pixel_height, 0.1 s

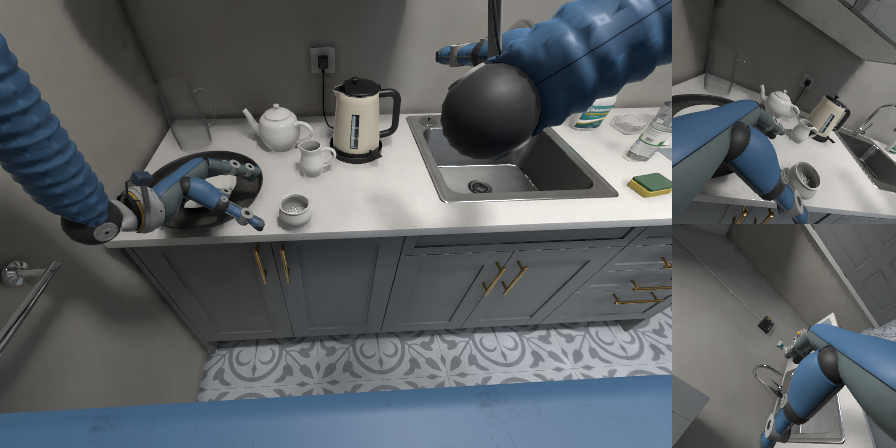R 276 178 542, -2 24 97, 100 0 2, 154, tips 26 -17 196, 37 167 199, 7 168 200, -22 168 194. L -203 495 552, 82 54 22, 24 2 -97, 154, tips 27 17 196, 41 -162 200, 11 -168 199, -18 -65 106. Camera 602, 0 73 68, 100 0 0

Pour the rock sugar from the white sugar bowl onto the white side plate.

R503054424500500500500 L252196110499500495500t501500500i501494498m500500500r500500500
